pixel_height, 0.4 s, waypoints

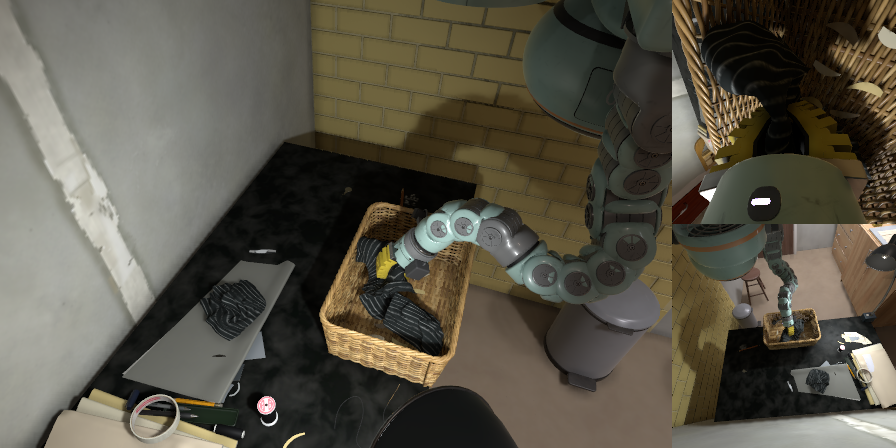R 110 723 597, -49 87 10, 87 49 7, 3. Camera 818, 0 70 71, 100 0 0

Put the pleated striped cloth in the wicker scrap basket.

R391277074498505500502
